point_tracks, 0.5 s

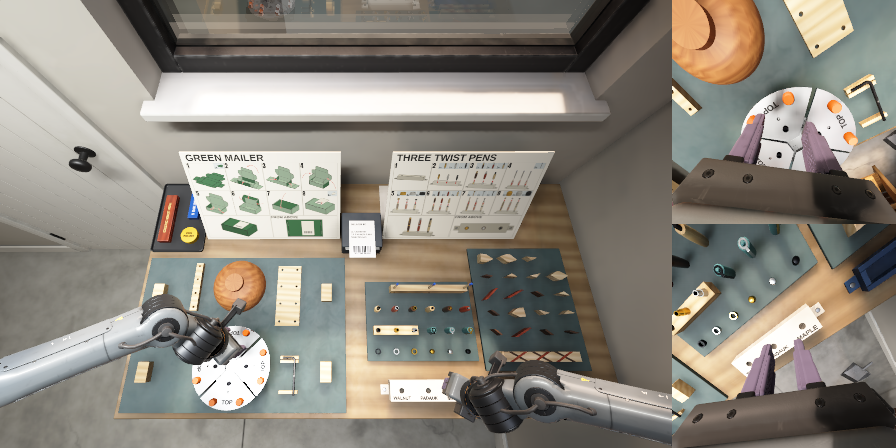R 280 390 740, 0 36 93, 89 43 -17, 27. L -262 297 789, 0 36 93, 72 65 -25, 51. Base. Head 0 69. Camera 1812, 0 -36 -93
0: (474.2, 395.6, 0.629)
1: (443.8, 382.6, 0.744)
2: (462.9, 392.9, 0.736)
10: (213.8, 339.9, 0.677)
11: (240.1, 351.0, 0.780)
12: (222.4, 330.2, 0.798)
base: (0.000, 0.000, 0.000)
head: (0.001, 1.200)

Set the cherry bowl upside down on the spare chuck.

0: (474.1, 395.4, 0.629)
1: (443.7, 382.6, 0.745)
2: (462.7, 392.9, 0.737)
10: (212.5, 277.3, 0.724)
11: (236.5, 301.6, 0.821)
12: (221.4, 271.7, 0.850)
